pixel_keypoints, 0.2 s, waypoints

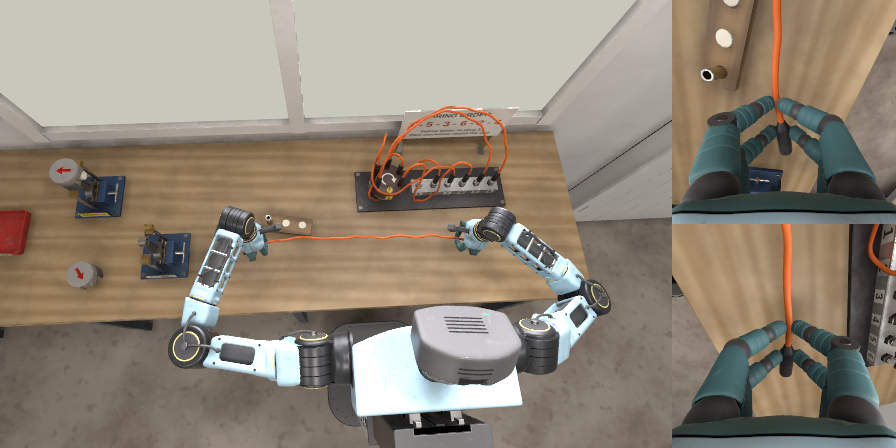R 388 50 1217, -8 22 97, 17 -96 23, 4, tips 18 -5 131, 19 15 131, -19 16 130, -19 -8 129. L -230 68 1200, 7 33 94, 24 91 -34, 1, tips 18 1 128, 19 -17 132, -19 -14 131, -19 12 130. Base. Camera 1306, 2 -31 -95

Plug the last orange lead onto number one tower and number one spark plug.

R658499458635510465636503462t500535470i500450454m500454462r500543459 L415496459431518462430513460t501469475i500551454m500548457r500454457 B500500500
